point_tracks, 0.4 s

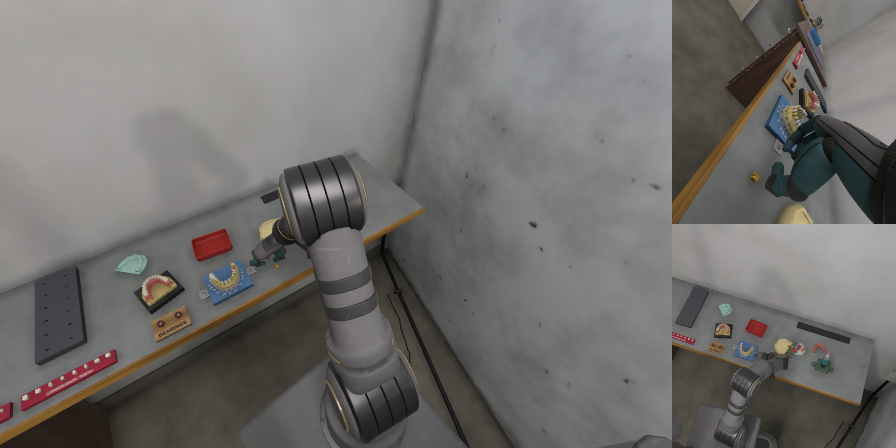R -173 99 782, -9 48 87, -94 26 -24, 10, tips 14 24 90, 15 55 91, 5 37 62. Base. Head -39 48. Camera 688, 0 -67 -74
0: (263.2, 241.5, 0.677)
1: (274.1, 259.6, 0.785)
2: (262.8, 262.9, 0.778)
3: (0.014, 0.024, 0.090)
4: (0.015, 0.055, 0.091)
5: (0.005, 0.037, 0.062)
base: (0.000, 0.000, 0.000)
head: (-0.682, 0.830)

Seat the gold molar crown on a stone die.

0: (268.9, 240.8, 0.693)
1: (279.0, 257.6, 0.802)
2: (267.9, 260.7, 0.796)
3: (0.014, 0.023, 0.090)
5: (0.005, 0.037, 0.063)
